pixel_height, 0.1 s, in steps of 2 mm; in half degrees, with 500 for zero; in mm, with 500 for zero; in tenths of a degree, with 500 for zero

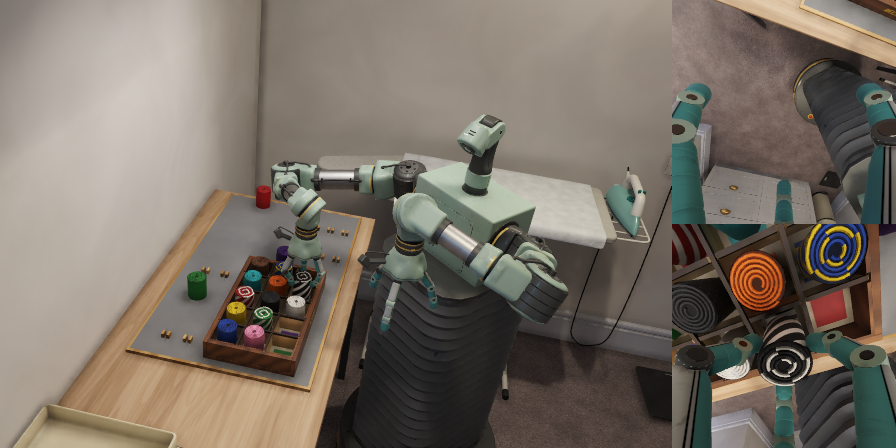R 17 1094 1398, 1 100 0, 88 -1 48, 48, tips 0 -32 146, 28 16 146, -28 16 146. L 227 887 1072, 0 100 0, -60 0 80, 142, tips 0 82 147, 71 -41 147, -71 -41 147. Base. Camera 2014, 6 54 84, 99 -10 0

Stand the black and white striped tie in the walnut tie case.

R301284448500500500485t500510497i486493495m513493495 L396302563 B500500500
